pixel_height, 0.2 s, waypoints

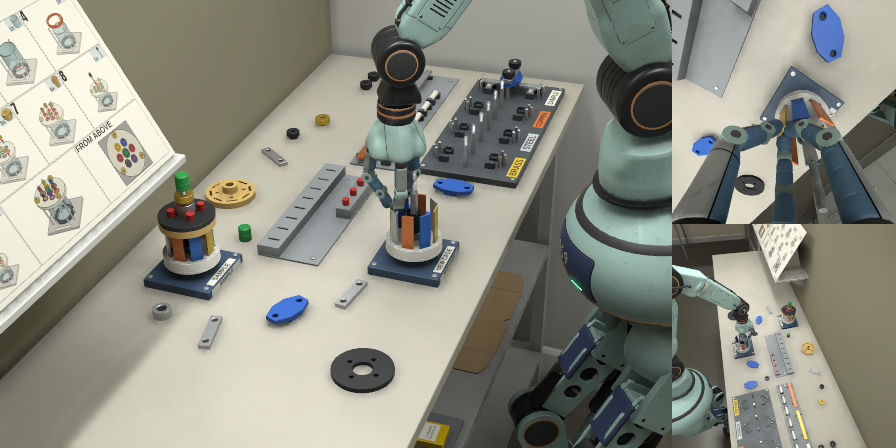R 59 867 1468, -3 100 1, 94 3 -34, 0, tips 0 -10 146, 5 4 145, -6 4 145. Base. Camera 977, -2 52 85, 100 4 0

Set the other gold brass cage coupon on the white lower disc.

R394201109t500504499i496497498m505497498 B500500500
